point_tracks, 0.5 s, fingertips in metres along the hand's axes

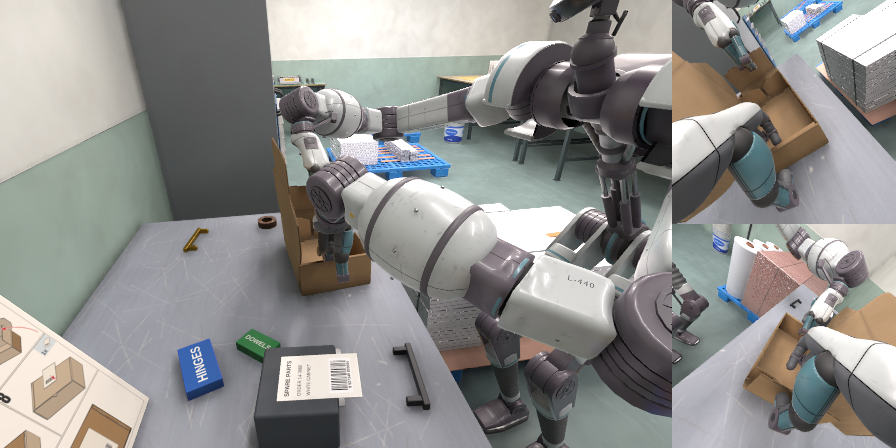R -51 -78 1000, -1 87 49, 27 47 -84, 28, tips 25 25 133, 25 92 135, 9 54 93. L -2 102 782, 2 93 37, 27 35 -90, 28, tips 24 -24 133, 25 -92 135, 9 -54 92. Base. Camera 496, -2 -90 -44
0: (315.7, 152.8, 0.942)
1: (314.6, 191.3, 1.020)
2: (318.4, 198.3, 0.980)
3 thumb: (0.025, 0.025, 0.133)
4 index: (0.025, 0.092, 0.135)
5 middle: (0.009, 0.054, 0.093)
10: (333.1, 218.4, 0.738)
11: (337.4, 275.4, 0.761)
12: (331.4, 265.0, 0.804)
13 thumb: (0.024, -0.024, 0.133)
14 index: (0.025, -0.092, 0.135)
15 middle: (0.009, -0.054, 0.092)
base: (0.000, 0.000, 0.000)

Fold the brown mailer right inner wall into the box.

0: (300.5, 137.1, 1.026)
1: (304.0, 179.5, 1.065)
2: (306.7, 179.2, 1.018)
5 middle: (0.009, 0.054, 0.092)
10: (331.6, 224.9, 0.746)
11: (337.5, 281.6, 0.765)
12: (331.4, 271.1, 0.810)
13 thumb: (0.024, -0.024, 0.134)
14 index: (0.024, -0.091, 0.134)
15 middle: (0.009, -0.058, 0.100)
